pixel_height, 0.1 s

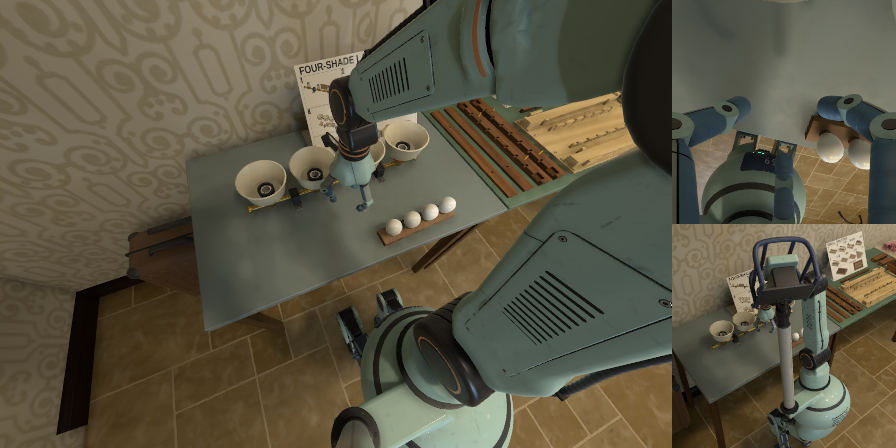R 34 467 329, -1 100 -1, 99 1 15, 63, tips 0 -39 146, 34 20 146, -35 20 147. Base. Head -22 62. Camera 625, 0 88 47, 100 0 0

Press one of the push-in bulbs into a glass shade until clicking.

R367203145500495499501t500500500i500500500m500500500 B500500500
